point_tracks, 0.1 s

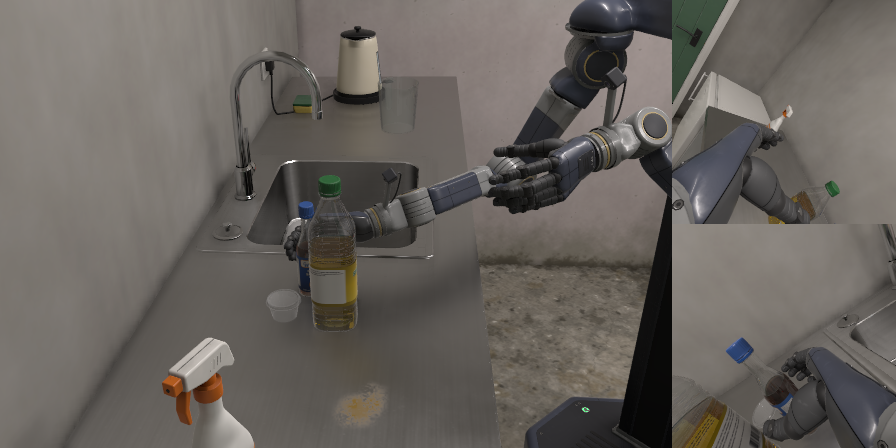R -49 54 1271, -53 62 -58, -84 -27 47, 74, tips 15 2 125, 21 91 126, 5 91 126, -12 91 122, -28 91 108. L 242 -84 1012, -95 7 31, 24 -47 85, 96, tips 15 12 123, 21 -106 124, 3 -107 126, -12 -107 122, -28 -104 102. Camera 729, -4 -88 -47
0: (342.3, 212.7, 1.340)
1: (329.8, 259.8, 1.249)
2: (288.4, 245.0, 1.293)
3: (0.015, 0.002, 0.125)
4: (0.021, 0.091, 0.126)
5: (0.005, 0.091, 0.126)
6: (-0.012, 0.091, 0.122)
7: (-0.028, 0.091, 0.108)
10: (584.4, 158.1, 0.975)
11: (500.1, 151.3, 1.061)
12: (496.8, 182.8, 0.963)
13: (0.015, 0.012, 0.123)
14: (0.021, -0.106, 0.124)
15: (0.003, -0.107, 0.126)
16: (-0.012, -0.107, 0.122)
17: (-0.028, -0.104, 0.102)

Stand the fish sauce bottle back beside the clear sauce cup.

0: (342.6, 211.9, 1.341)
1: (330.0, 258.9, 1.250)
2: (288.8, 244.2, 1.294)
6: (-0.012, 0.092, 0.122)
7: (-0.027, 0.091, 0.108)
10: (584.5, 158.0, 0.975)
11: (500.1, 151.3, 1.062)
12: (496.9, 182.7, 0.963)
14: (0.021, -0.106, 0.125)
15: (0.004, -0.107, 0.126)
17: (-0.028, -0.105, 0.102)
